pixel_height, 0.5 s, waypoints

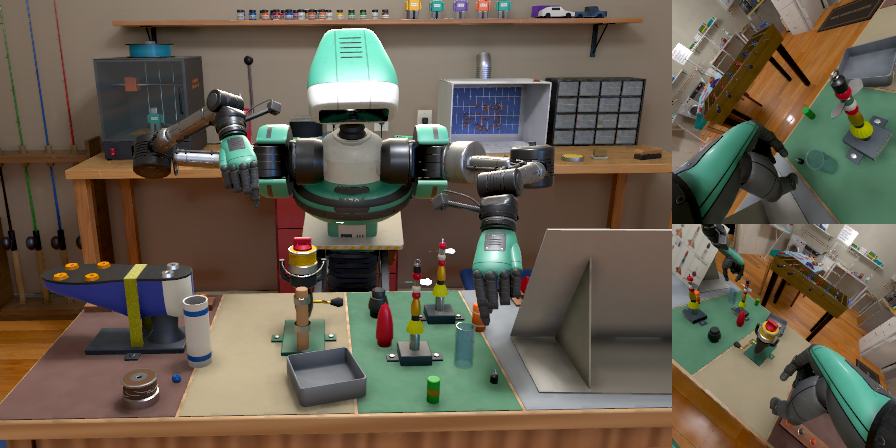R -174 316 1233, 16 99 3, 21 -1 -98, 16, tips 15 25 125, 15 69 126, 6 44 74, -10 40 66, -21 39 59. L 252 436 925, 8 100 -2, 32 -1 95, 15, tips 16 -26 124, 15 -68 126, 7 -43 74, -10 -40 66, -21 -39 60. Base. Camera 545, 0 29 96, 100 1 0

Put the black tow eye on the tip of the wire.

R209188242501499500499t500499500i500500500m500499499r500500500l500500500 L493355049497500497500t500499500i500500500m500500500r500500500l499500499 B500500500
